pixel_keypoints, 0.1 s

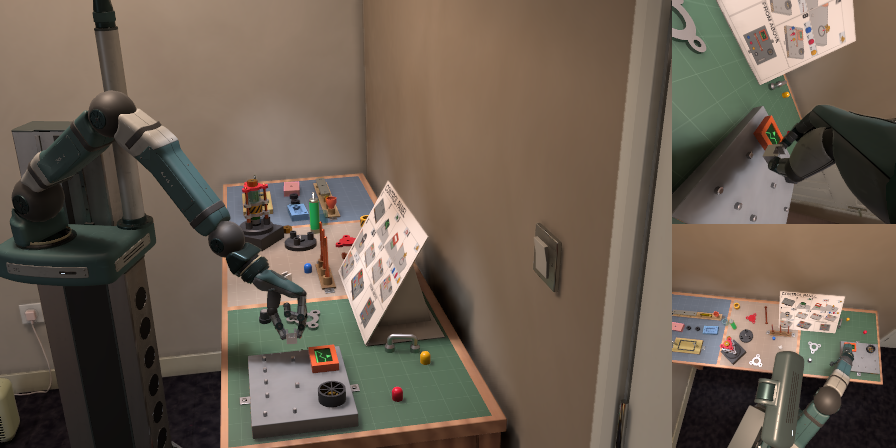R -94 226 1545, 11 99 -10, 99 -10 6, 6, tips 15 32 124, 16 62 126, 7 45 63. Base. Camera 867, -4 -93 -36

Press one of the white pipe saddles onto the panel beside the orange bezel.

R449578501450664501460662501t504533485i507467484m500500500 B500500500
